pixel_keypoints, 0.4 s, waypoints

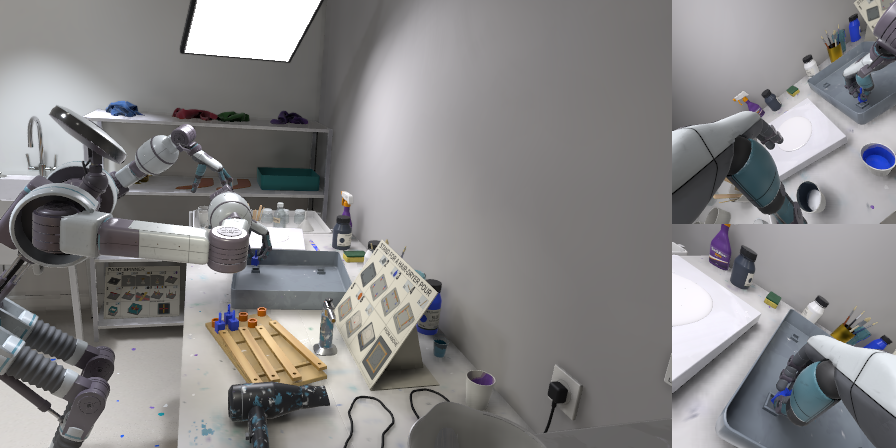R -312 119 2020, -7 96 27, 99 3 14, 11, tips 23 45 152, 31 73 153, 6 79 155. L -535 -146 2246, -8 96 28, -99 -4 -13, 119, tips 21 14 152, 30 -130 154, 6 -130 154. Base. Camera 1560, 8 -96 -27

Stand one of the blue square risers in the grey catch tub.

R419504501416548502421549501t496514495i499495498m501486494 L375407500 B500500500
